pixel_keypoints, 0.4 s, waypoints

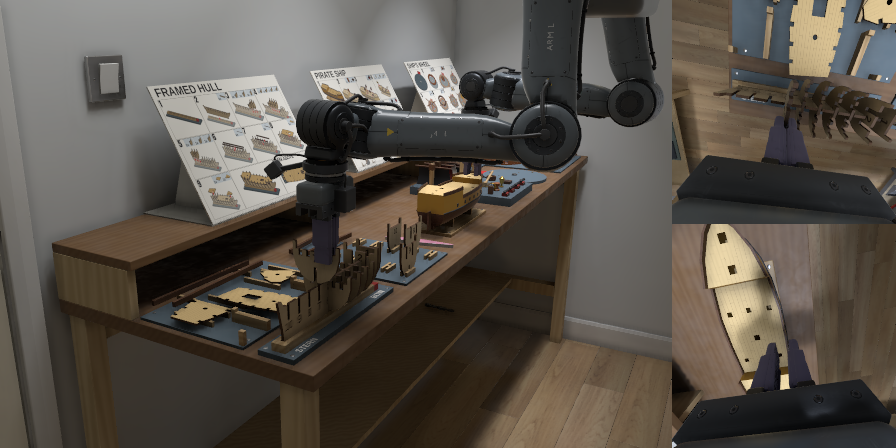R 342 -135 1642, 0 96 28, 86 14 -49, 16. L -16 49 1043, 0 96 28, 52 -24 82, 4. Base. Camera 1277, -1 -96 -28

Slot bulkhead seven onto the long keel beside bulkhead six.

R637347500 L491440501494546499487552503 B500500500
